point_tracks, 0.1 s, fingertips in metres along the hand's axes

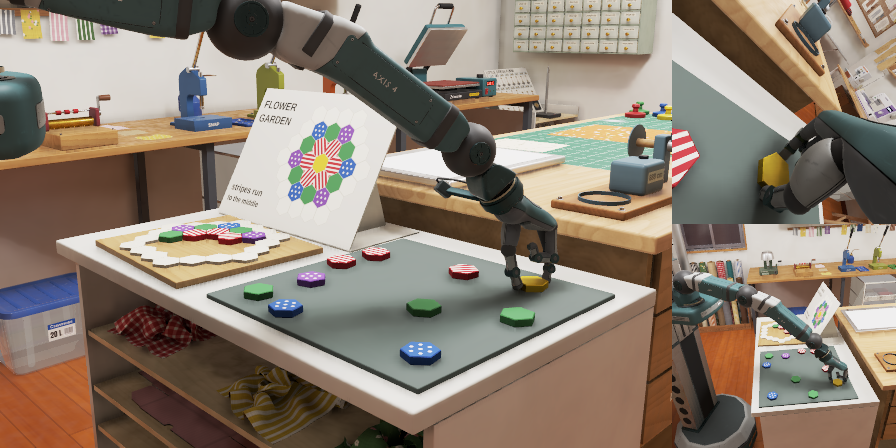R 299 81 1146, 8 98 16, 91 -14 40, 24, tips 15 19 124, 15 73 125, 6 43 69. Base. Camera 399, -1 -97 -25
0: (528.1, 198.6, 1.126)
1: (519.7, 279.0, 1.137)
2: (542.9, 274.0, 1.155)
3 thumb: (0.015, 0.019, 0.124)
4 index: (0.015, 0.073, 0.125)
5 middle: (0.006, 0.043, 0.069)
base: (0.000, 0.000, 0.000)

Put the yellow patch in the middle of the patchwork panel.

0: (531.5, 199.2, 1.120)
1: (522.5, 278.2, 1.139)
2: (538.7, 275.6, 1.149)
3 thumb: (0.016, 0.024, 0.123)
4 index: (0.016, 0.066, 0.124)
5 middle: (0.006, 0.043, 0.067)
